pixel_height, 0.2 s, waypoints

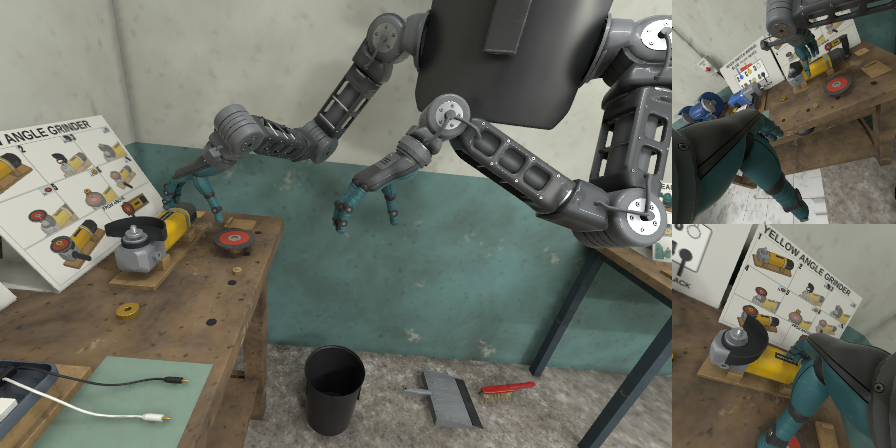R -289 304 637, -4 100 -1, -96 -4 29, 96, tips 15 -20 119, 21 112 121, 4 113 122, -13 114 118. L 85 244 542, 0 100 0, 96 0 29, 96, tips 15 12 123, 21 -106 124, 4 -106 125, -13 -107 122. Base. Camera 427, 4 43 90, 99 -10 0

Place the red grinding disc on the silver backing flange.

R216217097504484501500t500496498i500499500m500499500r500500500 L366220183500500500500 B500500500
